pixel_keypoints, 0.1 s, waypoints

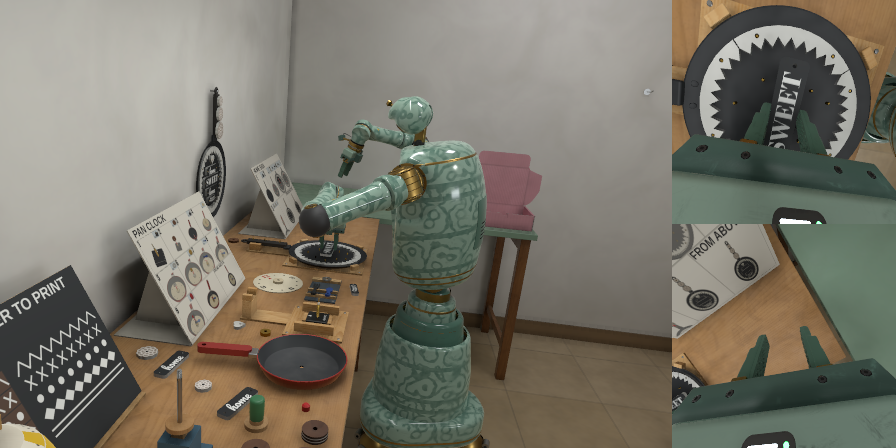R 33 -221 2273, -38 84 40, 45 -21 87, 44. L -26 76 1841, -4 82 56, 99 11 -10, 37. Base. Camera 631, 8 -96 -28

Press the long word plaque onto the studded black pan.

R517387500503425500510422500 L493489500499532500485530500 B500500500
